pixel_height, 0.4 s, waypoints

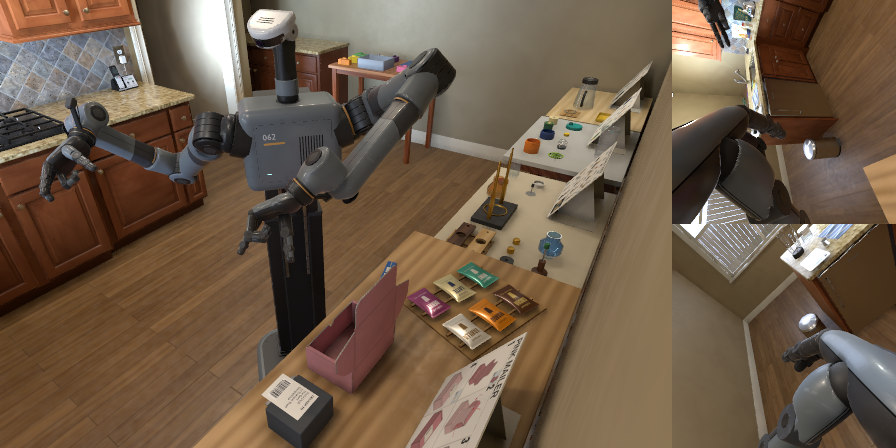R -645 462 929, 55 32 -77, -82 37 -44, 96, tips 17 -13 122, 29 106 123, 6 107 125, -13 40 67. L -162 549 746, -17 76 -63, 96 0 -27, 71, tips 17 13 122, 29 -105 124, 6 -44 75, -13 -40 67. Base. Camera 971, -1 54 84, 100 2 0

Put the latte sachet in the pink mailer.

R069179509t500500500r500500500 L263251422500500500501t500500500i500500500m500500500r500500500 B500500627
